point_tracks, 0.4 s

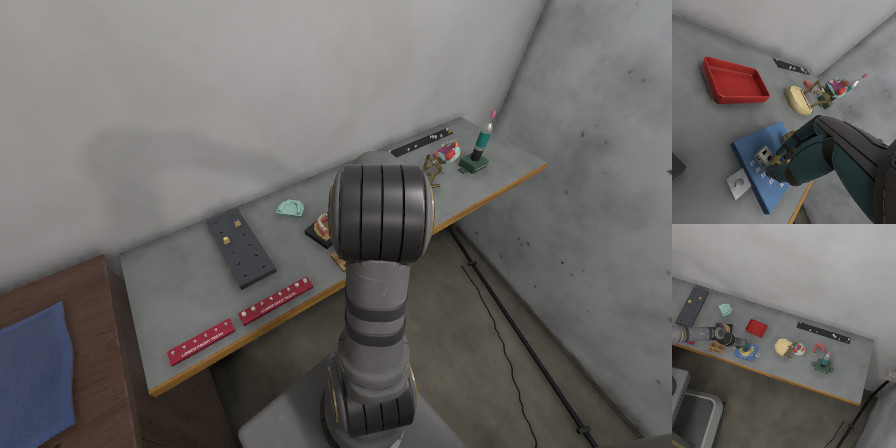R 124 -14 787, 1 67 74, 60 -60 53, 7, tips 13 25 105, 13 52 105, 6 38 53. Base. Head -39 48. Camera 608, 0 -67 -74
0: (388.1, 182.5, 0.698)
1: (379.7, 220.9, 0.779)
2: (385.0, 214.8, 0.794)
3: (0.013, 0.025, 0.105)
4: (0.013, 0.052, 0.105)
5: (0.006, 0.038, 0.053)
base: (0.000, 0.000, 0.000)
head: (-0.682, 0.830)

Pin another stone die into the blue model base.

0: (388.1, 182.6, 0.698)
1: (379.1, 221.6, 0.778)
2: (385.6, 214.2, 0.795)
3: (0.013, 0.021, 0.104)
4: (0.013, 0.056, 0.105)
5: (0.006, 0.036, 0.060)
